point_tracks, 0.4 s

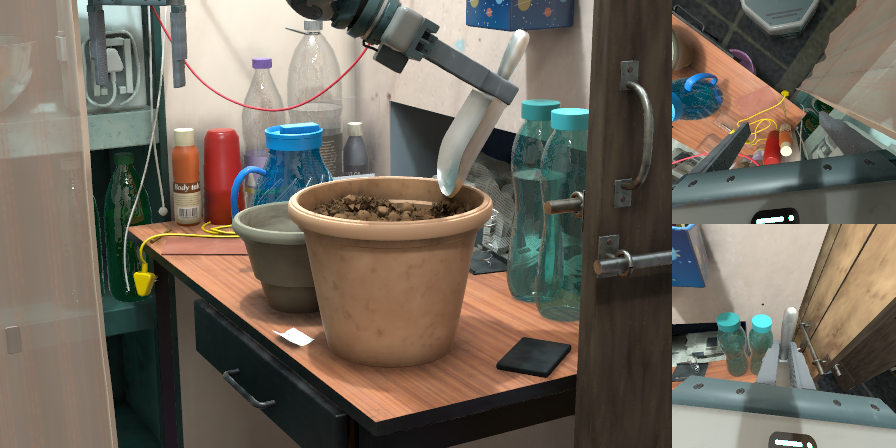R 203 -162 1354, 86 47 18, 10 19 -98, 17. L -318 -236 1807, 1 97 26, -95 -7 30, 128. Camera 514, -1 -97 -26
0: (418.0, 40.9, 1.332)
1: (498.1, 89.1, 1.372)
2: (505.6, 91.3, 1.336)
10: (134.9, 2.4, 1.776)
11: (98.7, 76.2, 1.829)
12: (180.7, 78.9, 1.785)

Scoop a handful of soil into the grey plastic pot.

0: (398.9, 86.7, 1.342)
1: (483.3, 129.1, 1.372)
2: (487.1, 130.9, 1.352)
10: (135.0, 2.5, 1.777)
11: (98.8, 76.3, 1.830)
12: (180.8, 79.0, 1.786)
